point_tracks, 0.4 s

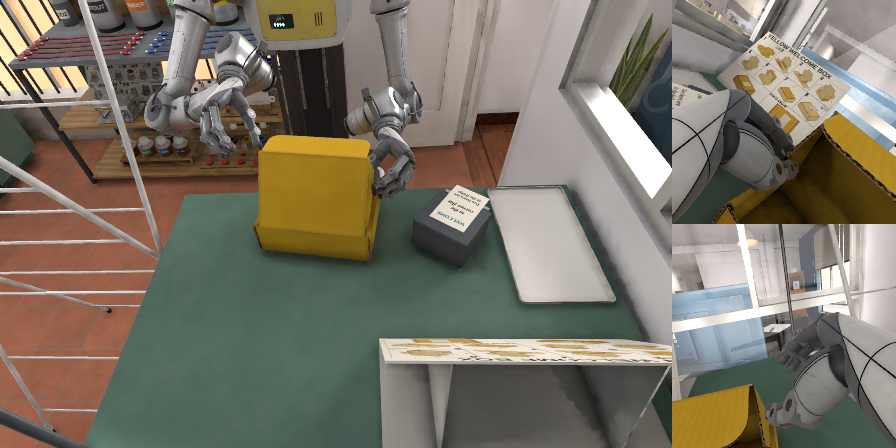R -187 -162 807, 46 89 0, -65 34 -68, 51, tips 13 17 134, 25 85 135, 7 85 136, -12 85 131. L 79 -78 820, -55 80 -23, -75 -36 55, 1, tips 17 -39 134, 24 -57 134, 6 -55 135, -11 -61 130. Base. Camera 690, -7 -66 -75
0: (214.5, 88.9, 0.806)
1: (255.7, 138.7, 0.831)
2: (227.0, 145.8, 0.782)
3: (0.013, 0.017, 0.134)
4: (0.025, 0.085, 0.135)
5: (0.007, 0.085, 0.136)
6: (-0.012, 0.085, 0.131)
10: (403.7, 140.6, 0.848)
11: (369.5, 183.3, 0.826)
12: (377.8, 186.4, 0.814)
13: (0.017, -0.039, 0.134)
14: (0.024, -0.057, 0.134)
15: (0.006, -0.055, 0.135)
16: (-0.011, -0.061, 0.130)
base: (0.000, 0.000, 0.000)

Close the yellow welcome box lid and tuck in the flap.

0: (230.8, 66.6, 0.736)
1: (264.7, 127.0, 0.798)
2: (244.2, 134.0, 0.738)
4: (0.024, 0.085, 0.135)
5: (0.006, 0.084, 0.136)
10: (404.0, 141.1, 0.848)
11: (369.8, 183.8, 0.826)
12: (377.7, 186.9, 0.815)
13: (0.017, -0.052, 0.130)
14: (0.022, -0.046, 0.129)
15: (0.006, -0.051, 0.133)
